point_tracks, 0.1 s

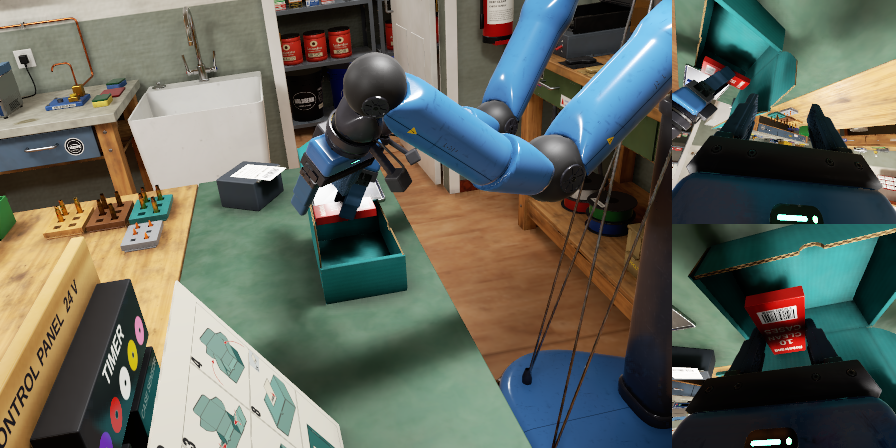R 18 -36 1109, -32 87 39, 13 44 -89, 56. L -21 -45 863, -30 53 79, -75 38 -54, 70. Base. Camera 1493, -11 -88 -46
0: (365.4, 146.2, 1.063)
1: (341.5, 196.1, 1.143)
2: (347.3, 212.5, 1.076)
10: (346.2, 140.8, 0.768)
11: (296.7, 203.7, 0.839)
12: (343.2, 182.3, 0.887)
base: (0.000, 0.000, 0.000)

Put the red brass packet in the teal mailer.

0: (367.0, 168.4, 1.084)
1: (343.5, 216.0, 1.164)
2: (349.3, 233.1, 1.098)
10: (346.3, 140.7, 0.768)
11: (296.8, 203.7, 0.839)
12: (343.3, 182.3, 0.887)
